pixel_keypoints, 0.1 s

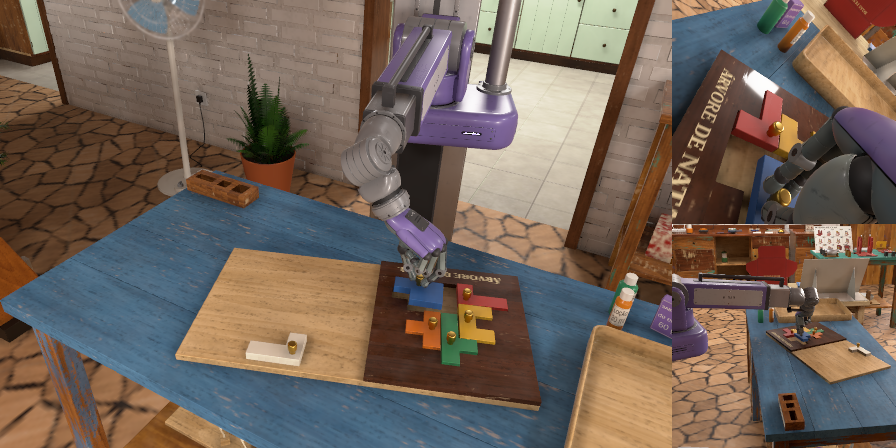R 150 91 974, -3 86 51, 90 25 -37, 5, tips 15 36 122, 24 53 121, 6 59 123, -8 29 65, -17 31 57. Camera 661, 3 -84 -54

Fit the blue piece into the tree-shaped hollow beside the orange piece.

R590492503577576502588581504t500508497i499498499m500494497r500500499l501500502
